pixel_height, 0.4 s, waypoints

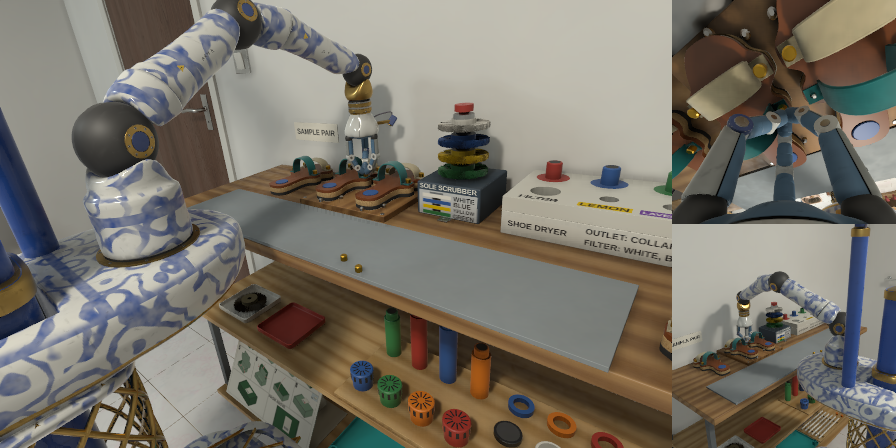R 48 299 1047, 1 100 1, -19 1 -98, 0, tips 0 -2 143, 5 5 146, -5 5 146. Base. Camera 370, -4 40 92, 99 10 0

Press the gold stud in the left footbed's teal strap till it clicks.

R364166078499500501560t500533472i459474446m542475446 B500500500
